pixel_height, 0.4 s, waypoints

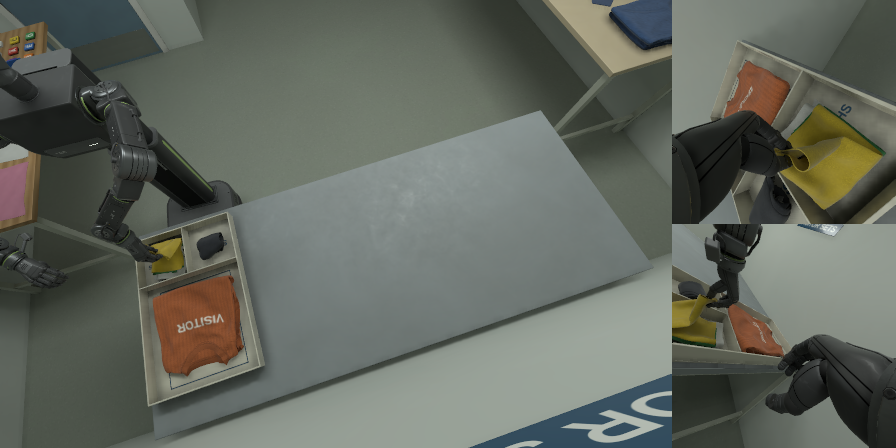R -1038 995 203, 33 93 -18, 82 -38 -44, 34, tips 12 16 105, 18 63 105, 3 63 105, -11 63 102, -23 65 92. L -772 1073 307, 21 92 32, -22 -28 93, 0, tips 9 -37 104, 19 -43 106, 3 -51 106, -10 -57 102, -23 -64 92. Base. Camera 1187, -6 93 35, 100 7 0

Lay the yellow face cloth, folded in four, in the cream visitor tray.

R061275192500500501501t500500500i500500500m500500500l500500500 L155253106501500499501t504489496i498509496m500500500r500500500l500500500 B500500500
